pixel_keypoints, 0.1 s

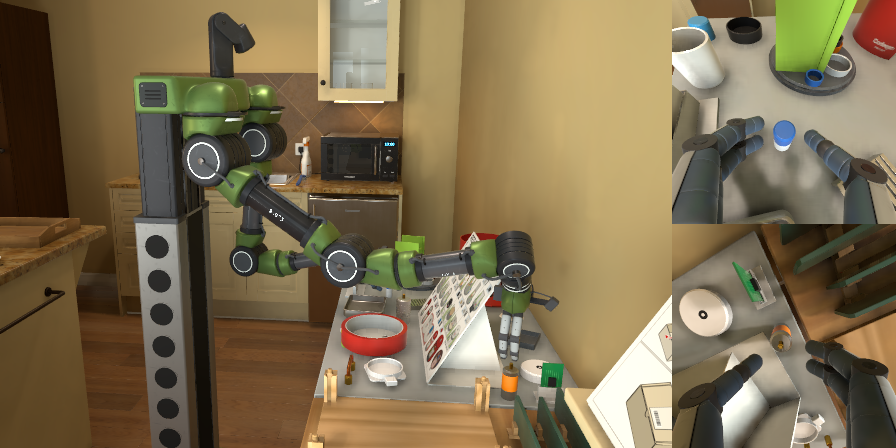R 380 265 1213, -1 98 22, -44 20 -88, 46, tips 0 -32 145, 12 31 146, -12 31 146. L 173 203 1838, 28 50 82, 92 10 -38, 43, tips 0 31 146, 12 -30 147, -12 -30 147. Base. Camera 656, 1 -97 -23

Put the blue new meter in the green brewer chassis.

R678603500676672502671692498t500500500i500500500m500500500 L543569499561593500542589500t500500500i500499500m500500500 B500500500
